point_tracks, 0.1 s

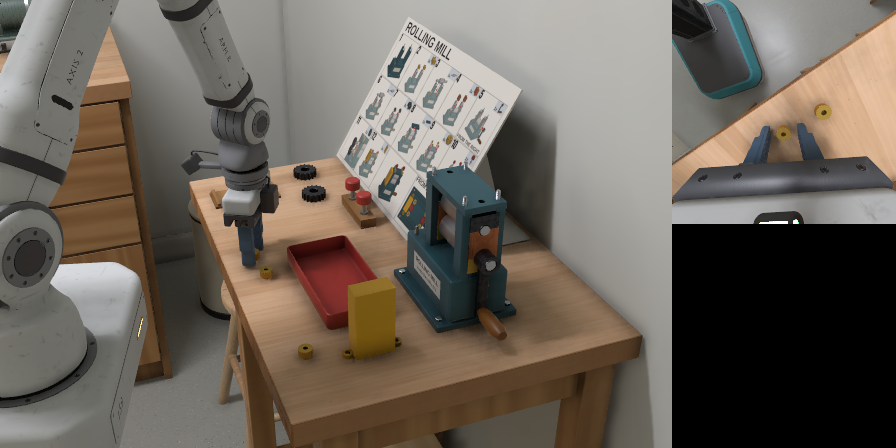R -132 42 1323, 3 87 49, 17 -49 86, 38. Base. Camera 1551, -3 -87 -49
0: (245.5, 181.8, 1.264)
1: (246.9, 258.9, 1.298)
2: (256.3, 240.3, 1.348)
base: (0.000, 0.000, 0.000)

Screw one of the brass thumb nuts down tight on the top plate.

0: (245.5, 182.0, 1.264)
1: (250.0, 252.8, 1.314)
2: (253.3, 246.3, 1.331)
